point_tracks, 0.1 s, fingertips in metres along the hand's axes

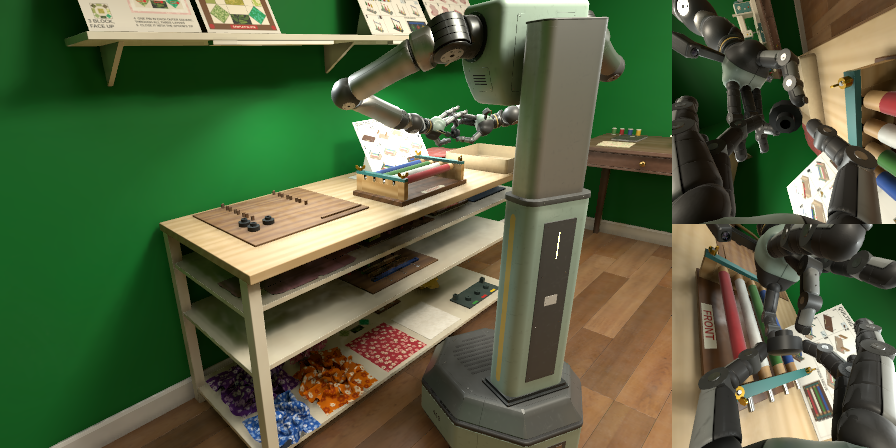R 504 -377 1800, -95 30 8, -25 -89 38, 35, tips 0 -26 144, 23 83 143, 0 27 146, -23 84 143. L 478 -379 1788, 80 2 60, -33 85 41, 51, tips 0 36 145, 23 -95 135, 0 -33 147, -23 -95 135. Base. Camera 503, -5 -94 -34
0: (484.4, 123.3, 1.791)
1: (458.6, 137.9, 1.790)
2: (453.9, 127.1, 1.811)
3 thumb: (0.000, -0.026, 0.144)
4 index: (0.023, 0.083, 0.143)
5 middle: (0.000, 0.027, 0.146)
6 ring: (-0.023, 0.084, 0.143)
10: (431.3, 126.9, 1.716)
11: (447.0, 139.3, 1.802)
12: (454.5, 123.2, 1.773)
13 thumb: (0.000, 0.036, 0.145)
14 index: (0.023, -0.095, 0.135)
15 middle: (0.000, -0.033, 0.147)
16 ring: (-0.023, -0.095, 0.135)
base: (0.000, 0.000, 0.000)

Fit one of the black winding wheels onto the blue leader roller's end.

0: (483.1, 122.7, 1.808)
1: (457.1, 136.2, 1.810)
2: (453.5, 128.5, 1.825)
3 thumb: (0.000, -0.008, 0.138)
4 index: (0.023, 0.081, 0.144)
5 middle: (0.000, -0.002, 0.135)
6 ring: (-0.023, 0.081, 0.144)
10: (424.3, 125.6, 1.702)
11: (440.3, 139.6, 1.787)
12: (448.7, 123.9, 1.758)
13 thumb: (0.000, 0.035, 0.145)
14 index: (0.023, -0.102, 0.129)
16 ring: (-0.023, -0.101, 0.130)
